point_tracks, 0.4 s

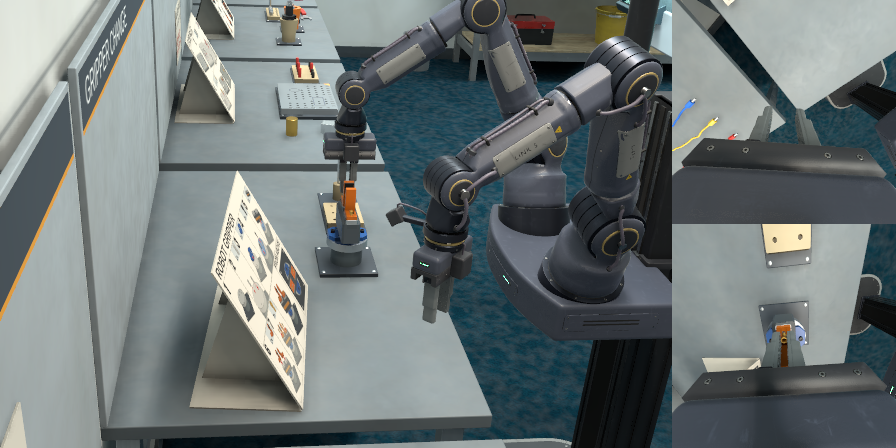R 25 -84 1902, -5 90 44, 99 0 11, 9. L 163 138 1380, -5 90 44, 59 -33 73, 32. Base. Camera 921, 5 -90 -43
0: (349.0, 134.9, 1.850)
1: (339.7, 185.6, 1.901)
2: (352.4, 185.6, 1.904)
10: (442.9, 242.7, 1.327)
11: (443.4, 301.8, 1.399)
12: (427.0, 314.9, 1.361)
base: (0.000, 0.000, 0.000)

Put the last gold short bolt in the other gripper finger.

0: (348.6, 138.7, 1.854)
1: (341.2, 189.2, 1.905)
2: (350.2, 189.2, 1.907)
10: (443.0, 242.7, 1.327)
11: (443.5, 301.8, 1.399)
12: (427.1, 314.9, 1.361)
